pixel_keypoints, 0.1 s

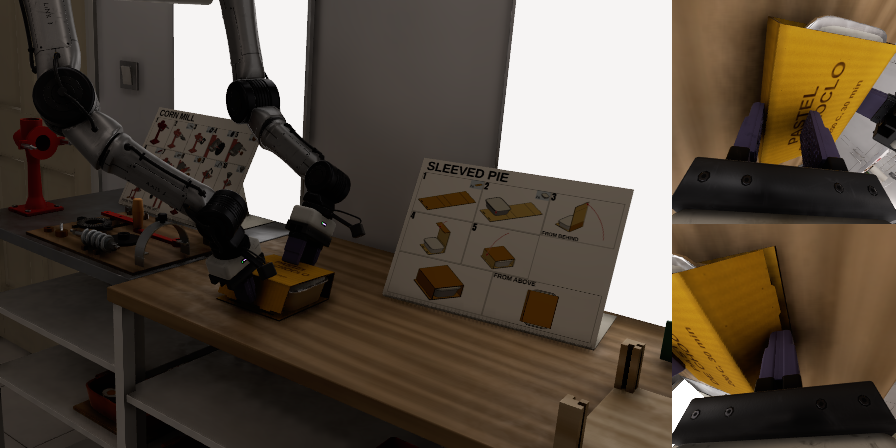R -170 130 1387, 17 83 53, -57 52 -63, 0. L -76 75 1501, -34 93 -16, -49 -32 -81, 41. Base. Camera 536, 5 -96 -27

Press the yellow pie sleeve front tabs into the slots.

R394523502413595502407605502 L478472493452551499468560496
